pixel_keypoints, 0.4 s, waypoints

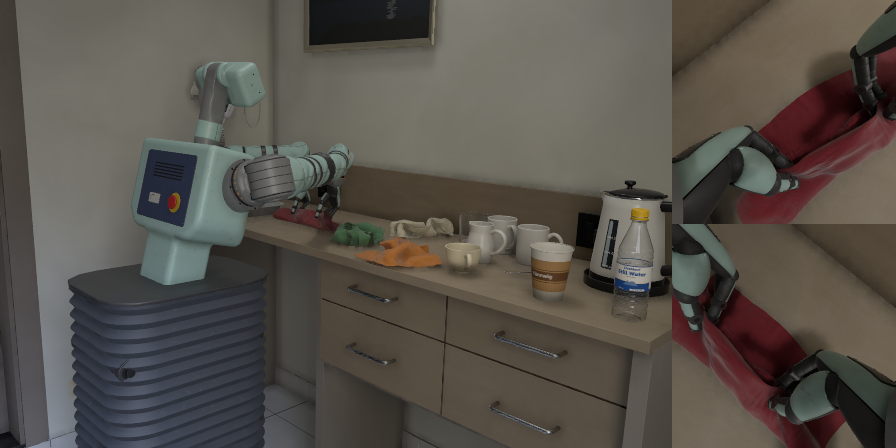R -55 -23 2064, -62 76 -20, 51 58 63, 0, tips 14 34 104, 20 44 105, 4 42 104. L -138 -38 2165, -40 79 -46, -49 -61 -62, 0, tips 11 -33 105, 18 -42 105, 3 -46 105. Base. Camera 1259, 2 -98 -20

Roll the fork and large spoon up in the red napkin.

R505445498481487502486491502t501517493i497489495m500495497 L473440500458480501461484501t503487495i499509497m500503499 B500500500
